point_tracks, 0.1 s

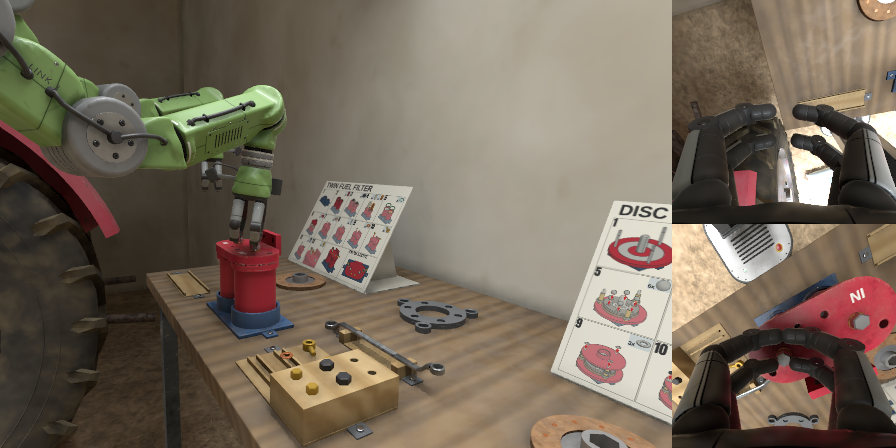R -174 39 768, -16 98 12, -10 -14 99, 0, tips 18 -8 130, 18 5 130, -18 13 131, -18 -14 131. L -369 -95 1180, -2 99 13, 33 13 -93, 15, tips 19 15 131, 18 -16 131, -18 -15 131, -18 16 131. Base. Camera 1109, 2 -99 -14
0: (252.9, 181.5, 0.753)
1: (243.9, 244.3, 0.758)
2: (245.2, 242.4, 0.778)
3: (0.018, -0.008, 0.130)
4: (0.018, 0.005, 0.130)
5: (-0.018, 0.013, 0.131)
6: (-0.018, -0.014, 0.131)
10: (209.7, 149.8, 1.165)
11: (210.7, 191.3, 1.164)
12: (210.3, 190.6, 1.197)
13: (0.019, 0.015, 0.131)
14: (0.018, -0.016, 0.131)
15: (-0.018, -0.015, 0.131)
16: (-0.018, 0.016, 0.131)
base: (0.000, 0.000, 0.000)

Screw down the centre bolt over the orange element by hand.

0: (253.6, 181.9, 0.753)
1: (243.6, 243.8, 0.767)
2: (250.0, 242.1, 0.785)
3: (0.018, -0.006, 0.130)
4: (0.018, 0.003, 0.128)
5: (-0.018, 0.008, 0.129)
6: (-0.018, -0.010, 0.129)
10: (209.7, 149.8, 1.164)
11: (210.7, 191.3, 1.164)
12: (210.3, 190.6, 1.197)
13: (0.019, 0.016, 0.131)
